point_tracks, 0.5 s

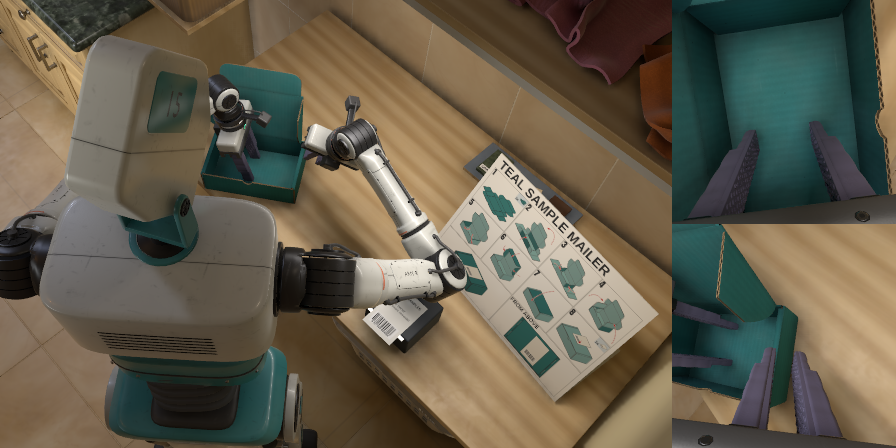R -48 -150 1585, -34 4 94, 88 35 31, 18. L -203 -141 1698, 15 51 85, -18 86 -49, 54. Base. Camera 1430, 2 -49 -87
0: (331.5, 148.1, 1.473)
1: (305.7, 152.4, 1.580)
2: (321.0, 158.9, 1.591)
10: (237.1, 133.2, 1.596)
11: (246.6, 176.9, 1.680)
12: (253.9, 151.8, 1.716)
base: (0.000, 0.000, 0.000)

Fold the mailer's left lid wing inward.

0: (322.9, 148.5, 1.472)
1: (289.0, 162.8, 1.570)
2: (320.8, 165.5, 1.595)
10: (224.0, 119.6, 1.526)
11: (238.6, 157.6, 1.620)
12: (240.9, 147.5, 1.634)
